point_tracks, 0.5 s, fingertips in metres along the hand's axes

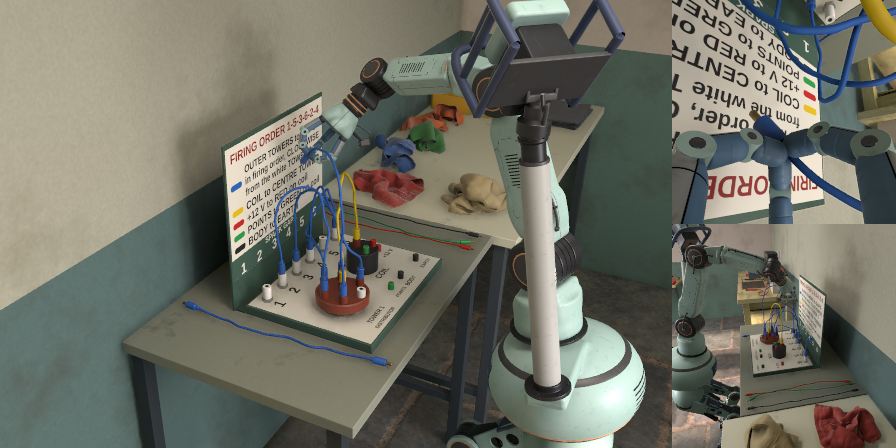R -69 -164 1798, -69 71 16, -8 15 -99, 2, tips 0 -6 128, 10 3 133, -10 2 133. Base. Camera 1048, 0 -89 -47
0: (340.9, 118.3, 1.778)
1: (306.9, 154.5, 1.808)
2: (305.8, 155.0, 1.787)
3 thumb: (0.000, -0.006, 0.128)
4 index: (0.010, 0.003, 0.133)
5 middle: (-0.010, 0.002, 0.133)
base: (0.000, 0.000, 0.000)

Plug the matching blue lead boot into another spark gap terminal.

0: (367.1, 134.1, 1.896)
1: (335.8, 169.5, 1.918)
2: (332.3, 166.7, 1.901)
3 thumb: (0.000, -0.001, 0.125)
4 index: (-0.008, -0.005, 0.118)
5 middle: (0.008, -0.005, 0.118)
